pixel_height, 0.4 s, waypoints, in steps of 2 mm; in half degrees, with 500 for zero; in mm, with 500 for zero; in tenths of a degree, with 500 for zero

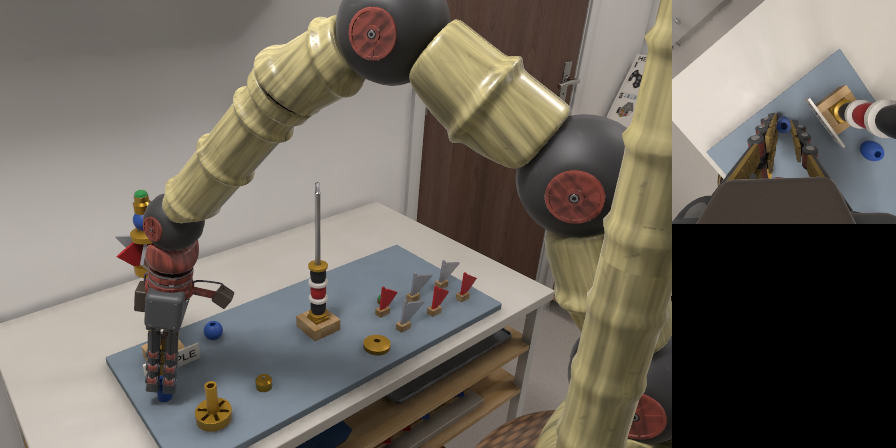R -269 628 719, -17 98 0, -5 -1 100, 22. Base. Camera 1471, 0 44 90, 100 -1 0

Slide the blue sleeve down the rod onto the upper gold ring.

R212289482500506500497 B500500500
